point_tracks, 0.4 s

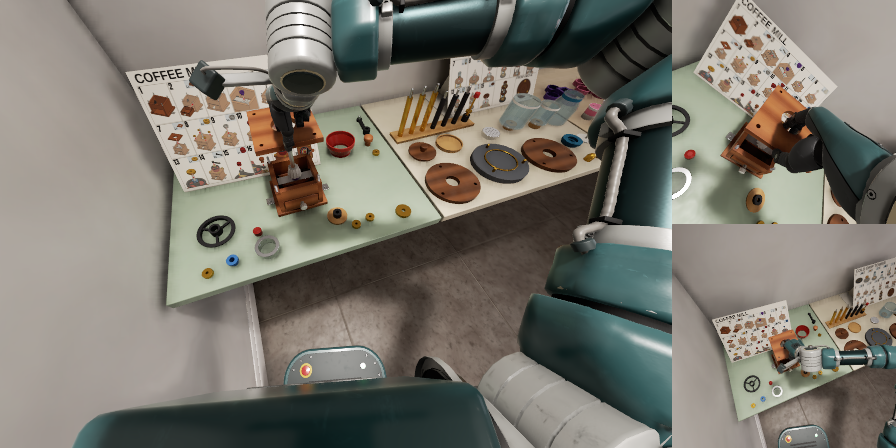R -93 -162 440, -3 50 86, -37 -81 46, 39, tips 19 38 124, 21 93 127, 3 91 125, -10 40 66, -21 39 60. Base. Camera 513, 0 -54 -84
0: (275.5, 75.0, 0.336)
1: (292.0, 150.5, 0.426)
2: (283.8, 131.3, 0.453)
3: (0.019, 0.038, 0.124)
4: (0.021, 0.093, 0.127)
5: (0.003, 0.091, 0.125)
6: (-0.010, 0.040, 0.066)
7: (-0.021, 0.039, 0.060)
base: (0.000, 0.000, 0.000)

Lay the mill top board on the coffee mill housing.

0: (278.4, 80.3, 0.341)
1: (292.9, 151.8, 0.434)
2: (286.6, 137.8, 0.454)
3: (0.020, 0.054, 0.118)
4: (0.022, 0.084, 0.128)
5: (0.003, 0.082, 0.124)
